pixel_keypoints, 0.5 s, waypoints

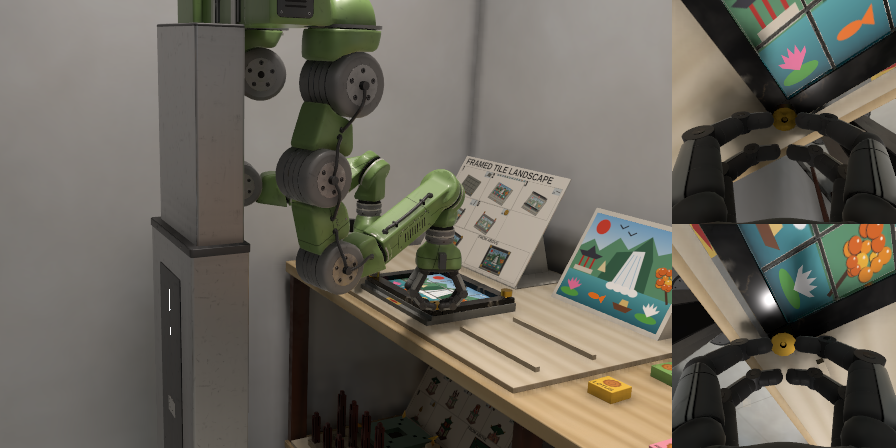R 209 181 1628, -3 98 22, 100 2 4, 20, tips 18 -18 131, 18 18 131, -18 9 127, -18 -9 127. L 74 121 1865, -2 97 23, -14 22 -97, 20, tips 19 18 131, 18 -18 131, -18 -11 128, -18 11 128. Base. Camera 581, 3 -97 -22

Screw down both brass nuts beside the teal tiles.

R601544500586626500608627500t500498499i500501500m500501500r500499499 L530501500528578498530570502t500501500i500499500m500498500r500502500 B500500500
